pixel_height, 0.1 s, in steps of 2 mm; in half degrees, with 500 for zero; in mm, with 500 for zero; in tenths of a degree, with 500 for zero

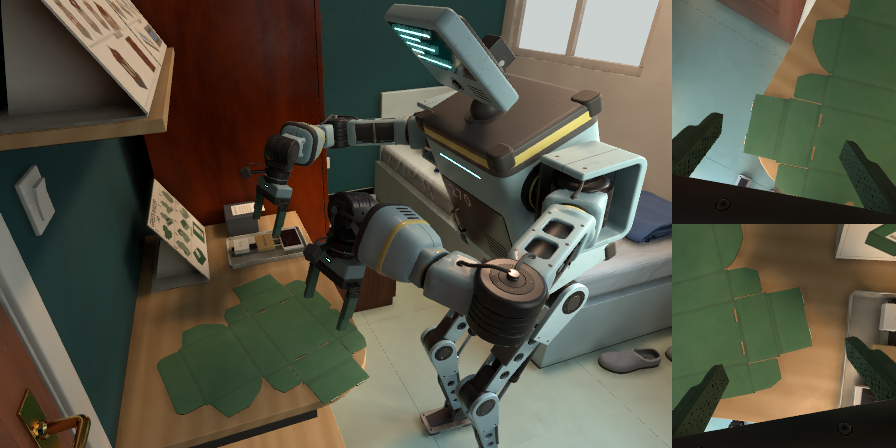R -209 556 1009, -28 94 -19, -57 0 82, 110. L -39 555 652, -28 94 -20, -57 0 82, 110. Base. Camera 1517, -1 49 87, 100 3 0

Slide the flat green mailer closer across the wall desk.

R262233467500500500463 L325317468500500500463 B500500500
